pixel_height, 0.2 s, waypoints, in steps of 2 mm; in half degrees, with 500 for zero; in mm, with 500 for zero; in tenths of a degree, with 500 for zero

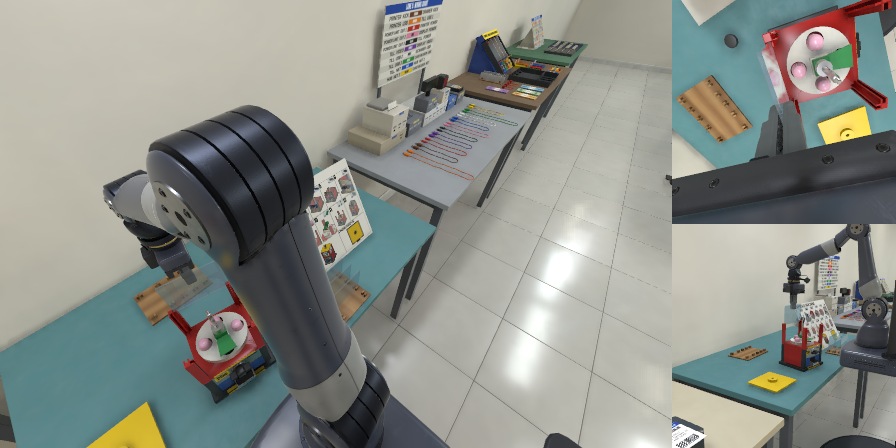R -322 499 348, 1 100 0, 59 -1 -81, 3. Base. Camera 1560, 0 70 72, 100 0 0

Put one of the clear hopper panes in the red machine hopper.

R191281521500500500497 B500500500
